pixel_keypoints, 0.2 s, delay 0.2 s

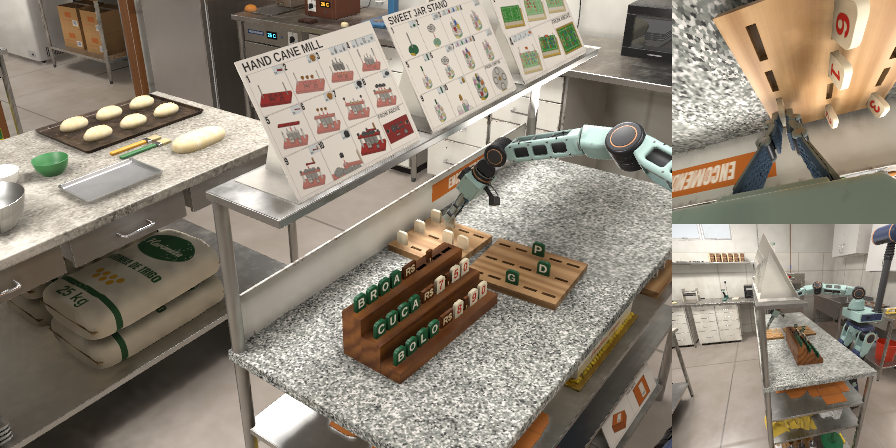R 345 -26 2096, -35 60 72, -67 37 -64, 8. Base. Camera 1046, -4 -88 -48

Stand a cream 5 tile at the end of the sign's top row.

R633446499615482497612485500 B500500500
